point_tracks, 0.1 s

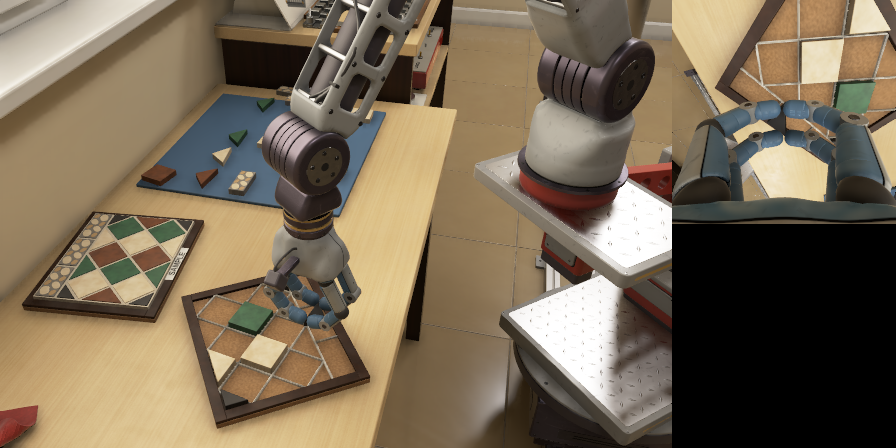R -31 122 873, 1 81 59, -89 -26 37, 2, tips 19 -11 130, 18 8 130, -18 8 130, -18 -9 130. Base. Camera 670, 0 -81 -59
0: (308.7, 243.9, 0.802)
1: (319.2, 316.7, 0.869)
2: (304.6, 311.6, 0.877)
3: (0.019, -0.011, 0.130)
4: (0.018, 0.008, 0.130)
5: (-0.018, 0.008, 0.130)
6: (-0.018, -0.009, 0.130)
base: (0.000, 0.000, 0.000)

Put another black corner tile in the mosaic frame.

0: (312.3, 264.1, 0.777)
1: (322.1, 337.1, 0.844)
2: (308.4, 332.3, 0.851)
3: (0.019, -0.009, 0.129)
4: (0.018, 0.005, 0.130)
5: (-0.018, 0.004, 0.128)
6: (-0.018, -0.004, 0.127)
